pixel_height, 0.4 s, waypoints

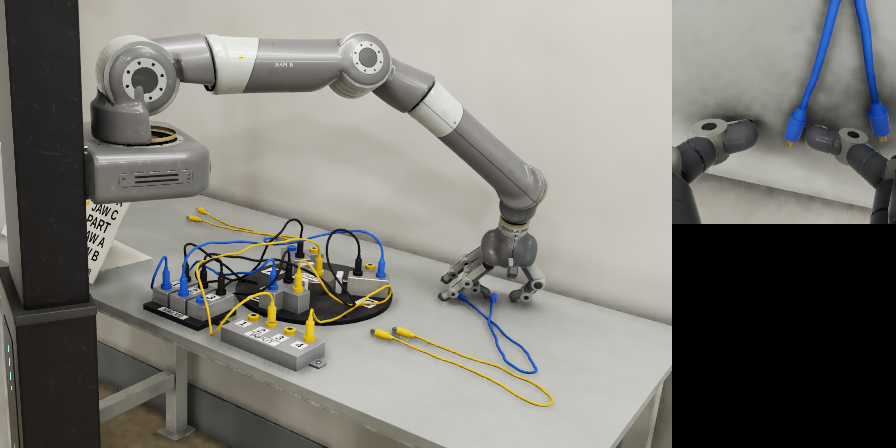R 382 624 1565, 1 95 32, -99 -4 14, 38, tips 0 -34 161, 30 114 166, 0 28 163, -30 113 167. Base. Camera 636, 2 30 96, 100 -6 0

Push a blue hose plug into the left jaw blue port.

R495296008500500499472t500514493i500502498m500485492r500497502 B500500500
